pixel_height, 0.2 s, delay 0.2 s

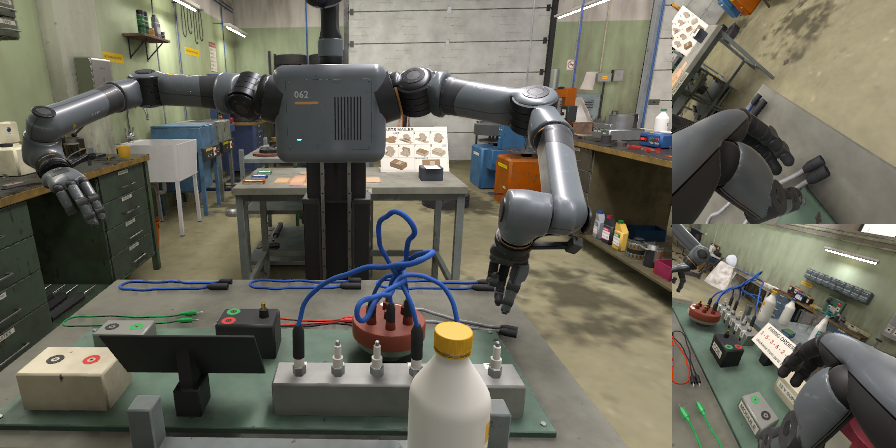R -509 244 899, 40 91 -14, 52 -35 -78, 60, tips 17 9 123, 27 85 124, 6 85 124, -13 40 67. L 328 398 800, -14 99 -8, -28 -12 -95, 24, tips 16 -26 123, 25 -67 125, 6 -67 124, -13 -40 67. Base. Camera 473, 0 28 96, 100 1 0

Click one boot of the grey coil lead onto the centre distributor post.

R093218229500500500499t500500500i500501500m500501500r500500500 L504309058502513477501t500500500i500500500r500500500 B500500500
